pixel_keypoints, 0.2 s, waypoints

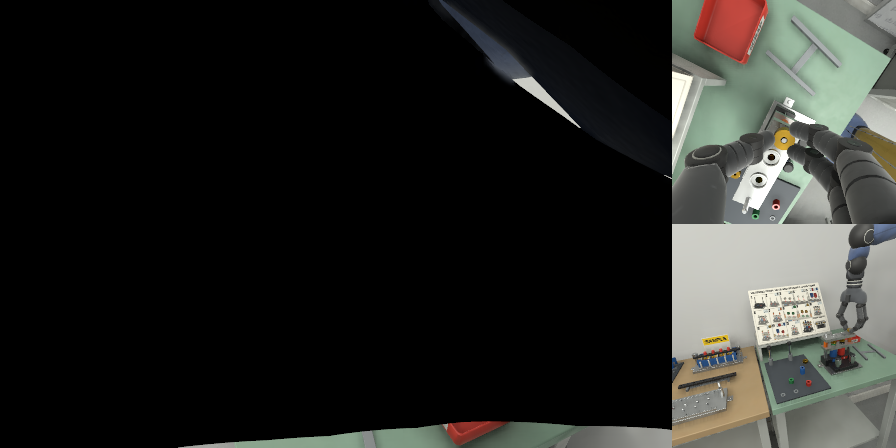R -19 121 589, 1 85 53, -69 39 -61, 15, tips 0 -23 176, 15 16 178, -15 15 178. Camera 1435, -2 -85 -53

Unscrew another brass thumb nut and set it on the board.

R483519499489611494484625504t500513495i500491497m500489496
